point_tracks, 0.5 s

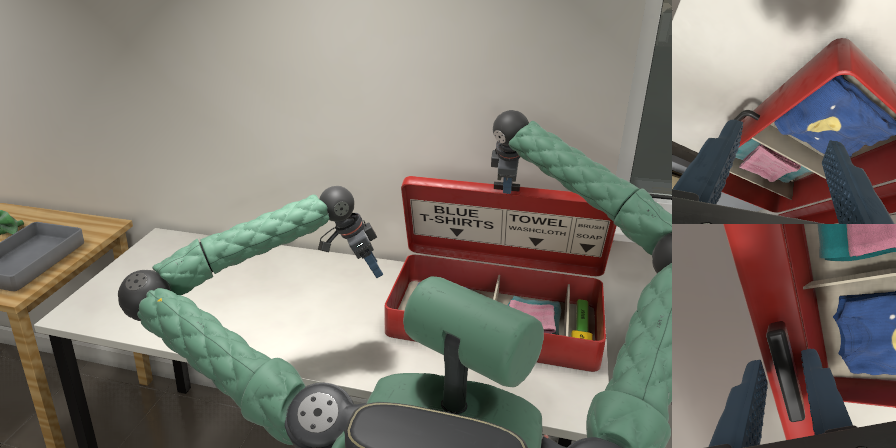R 468 -108 1811, 16 62 76, -26 77 -58, 27. L 101 109 1724, 48 76 44, -16 -41 90, 59. Base. Camera 1146, -3 -90 -44
0: (508.7, 152.1, 1.720)
1: (508.0, 176.9, 1.825)
2: (506.0, 189.7, 1.798)
10: (352.3, 230.0, 1.672)
11: (370.7, 258.1, 1.760)
12: (377.1, 272.5, 1.689)
base: (0.000, 0.000, 0.000)

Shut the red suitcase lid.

0: (508.8, 152.1, 1.720)
1: (507.9, 177.7, 1.823)
2: (506.2, 188.8, 1.800)
10: (352.3, 229.9, 1.672)
11: (370.7, 258.0, 1.760)
12: (377.2, 272.5, 1.689)
